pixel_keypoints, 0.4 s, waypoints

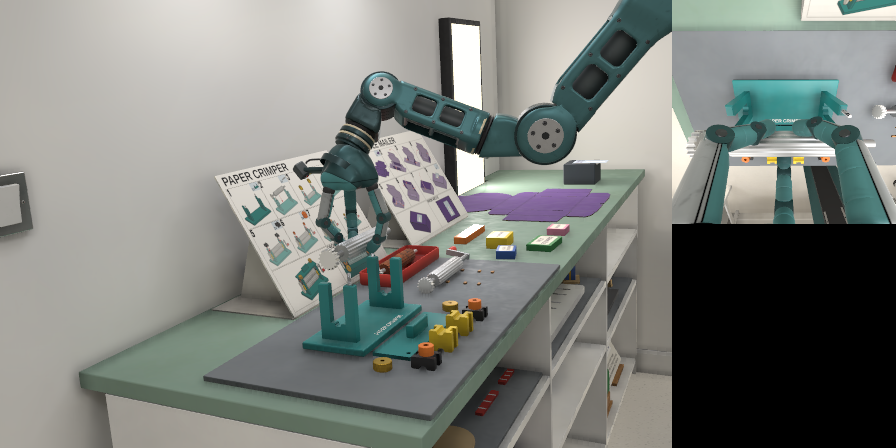R 30 30 1167, 7 98 19, 86 -16 49, 31, tips 0 -20 151, 18 10 150, -26 15 153. Base. Camera 1277, -7 -98 -19

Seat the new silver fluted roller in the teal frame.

R513463506509573509527567503t500507497i491495495m520488491
